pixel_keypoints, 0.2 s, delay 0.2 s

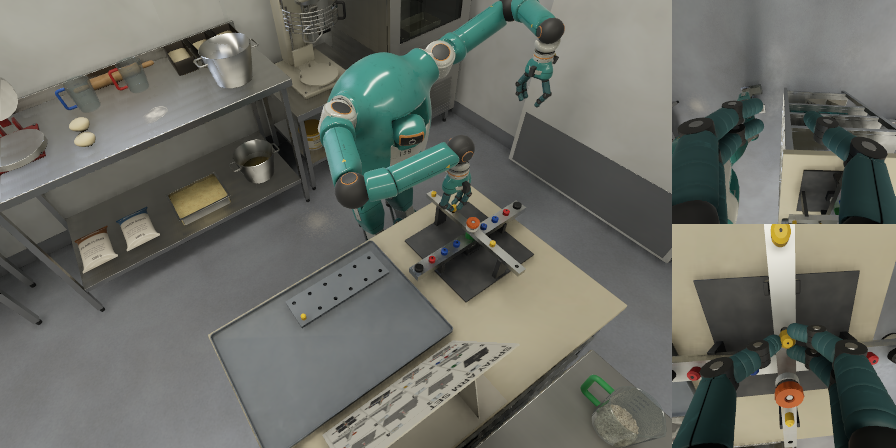R 358 -55 1255, 15 59 79, 83 -51 22, 4, tips 0 -10 144, 12 11 146, -12 10 145. L 667 -428 1416, 11 64 76, 54 60 -59, 40, tips 0 29 146, 12 -29 146, -12 -28 146. Base. Camera 1099, -10 -64 -76

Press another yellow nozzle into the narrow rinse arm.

R619435507614477507617473505t500515493i500486494m500490496 L702264500700319498684306502t500500500i500500500m500499501 B500500500
